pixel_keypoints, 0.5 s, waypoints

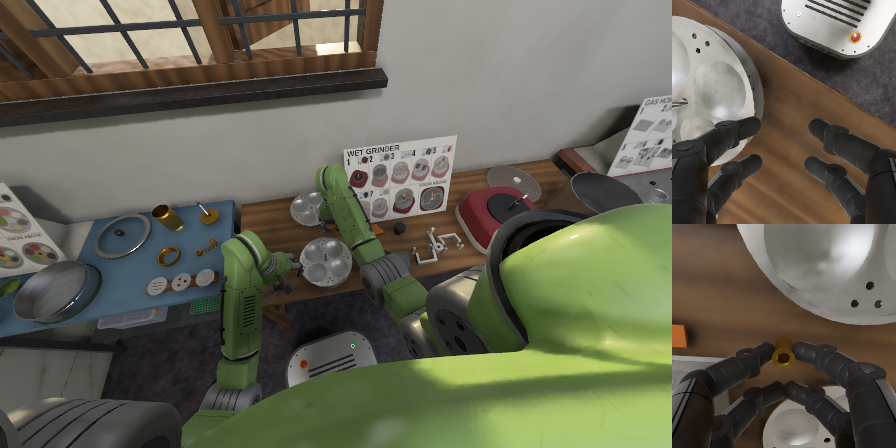R -12 6 850, 0 53 85, -96 23 -14, 12, tips 19 -14 146, 18 14 146, -18 6 143, -18 -7 143. L -150 161 701, 17 40 90, -75 64 -14, 38, tips 19 28 147, 18 -27 147, -18 -27 147, -18 27 146. Base. Camera 782, 0 -53 -85

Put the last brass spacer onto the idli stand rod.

R490481350493510368488512370t500509497i500488496m500496499r500505499 L435563499445584501458568498t500500500i500500500m500500500r500500500 B500500500
